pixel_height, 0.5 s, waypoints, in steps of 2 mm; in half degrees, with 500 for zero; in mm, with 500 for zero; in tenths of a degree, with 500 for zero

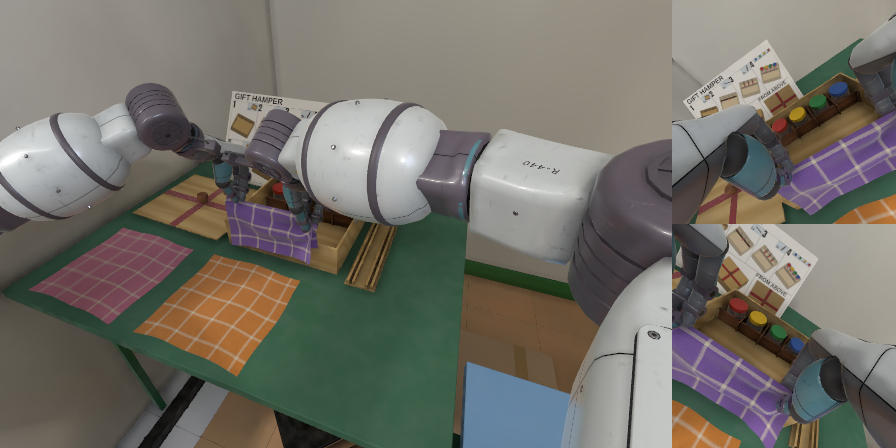R -60 427 576, 0 100 -2, 36 2 93, 0, tips 18 48 153, 26 64 155, 4 63 155. L -227 405 646, 2 100 3, -36 3 -93, 0, tips 22 -54 151, 30 -65 153, 6 -67 153. Base. Camera 1376, 1 60 80, 100 -1 0

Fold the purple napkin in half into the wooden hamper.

R317219454501500500500t507528489i502481492m502489494 L255196462510500496500t503481492i499514494m500505497 B500500500
